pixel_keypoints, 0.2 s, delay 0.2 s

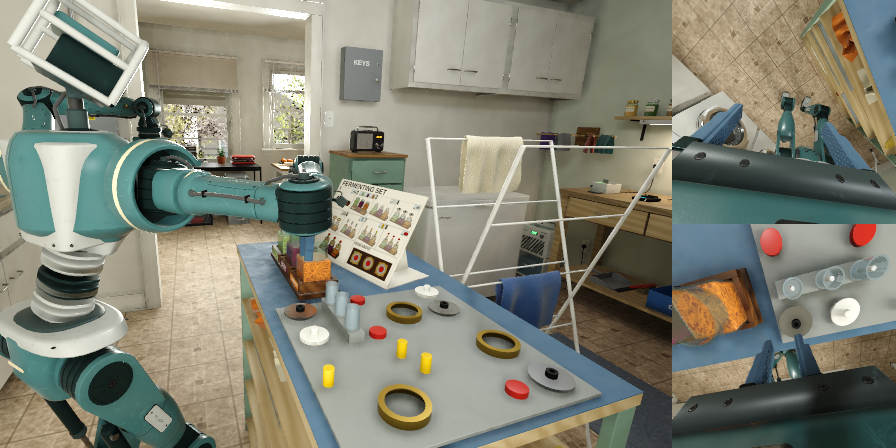R -73 73 948, -4 97 25, 36 25 -90, 29. L -580 -151 1216, -3 97 25, 88 15 -46, 110. Base. Camera 469, 3 -97 -25

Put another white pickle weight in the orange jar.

R477519395 L314370500331431500305425500 B500500500
